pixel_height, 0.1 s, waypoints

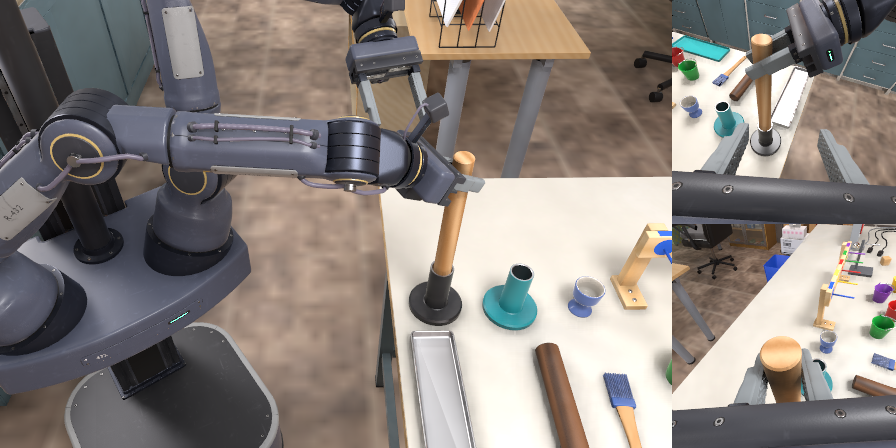R 192 524 628, 77 50 39, 45 0 -89, 29. L 101 499 749, 24 57 -79, -95 0 -30, 70. Camera 825, 0 70 71, 100 0 0

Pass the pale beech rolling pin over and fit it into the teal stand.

R468138369500500499471 L413135325499499500500
